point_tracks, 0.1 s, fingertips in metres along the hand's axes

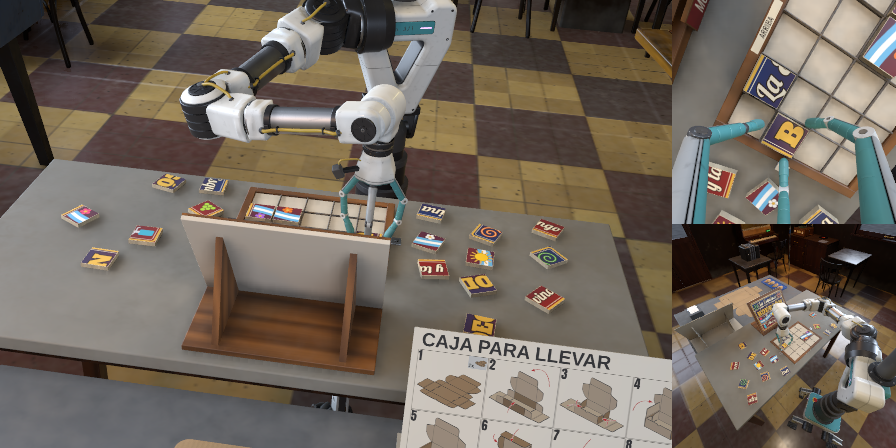R 67 28 1647, -6 84 54, 12 -53 84, 71, tips 0 -41 199, 37 21 199, -37 21 199. Base. Camera 936, 6 -84 -54
0: (372.7, 186.5, 1.582)
1: (365.5, 249.0, 1.609)
2: (369.4, 224.7, 1.685)
3 thumb: (0.000, -0.041, 0.199)
4 index: (0.037, 0.021, 0.199)
5 middle: (-0.037, 0.021, 0.199)
base: (0.000, 0.000, 0.000)

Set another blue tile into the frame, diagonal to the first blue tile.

0: (372.7, 185.8, 1.581)
1: (365.4, 248.8, 1.607)
2: (369.4, 223.7, 1.686)
3 thumb: (0.000, -0.042, 0.200)
4 index: (0.037, 0.021, 0.200)
5 middle: (-0.041, 0.024, 0.200)
